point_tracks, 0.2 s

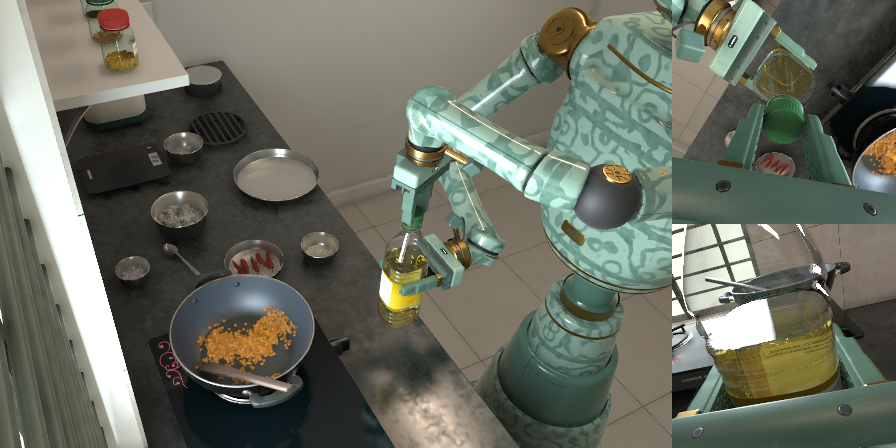R 117 101 1271, -89 27 -36, -45 -61 65, 70. L 142 -23 1171, -4 75 67, -63 49 -60, 35. Camera 1107, 5 -75 -66
0: (446.7, 256.9, 1.314)
1: (407.6, 290.5, 1.241)
2: (383.9, 259.9, 1.300)
10: (423.3, 155.4, 1.091)
11: (405.5, 217.5, 1.154)
12: (422.9, 202.6, 1.187)

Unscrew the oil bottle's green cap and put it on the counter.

0: (446.9, 256.1, 1.314)
1: (407.4, 289.0, 1.242)
2: (384.6, 260.0, 1.298)
10: (423.7, 153.0, 1.088)
11: (408.5, 215.2, 1.152)
12: (420.5, 200.5, 1.184)
